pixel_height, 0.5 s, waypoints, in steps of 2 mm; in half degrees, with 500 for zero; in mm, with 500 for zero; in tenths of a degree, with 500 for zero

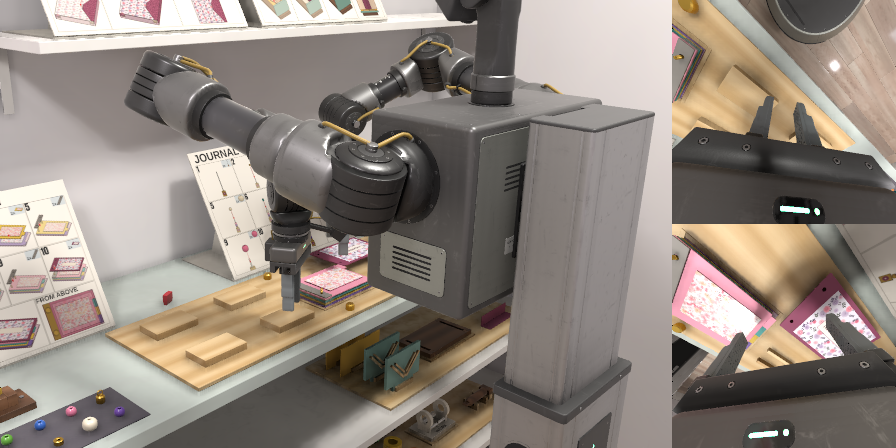R 10 563 1555, 0 100 0, -22 0 97, 110. L -74 563 1232, 0 100 0, -21 0 -98, 29. Base. Camera 1466, 0 32 95, 100 -1 0

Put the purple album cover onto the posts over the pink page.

R349227451500430500500 L290299452 B500500500
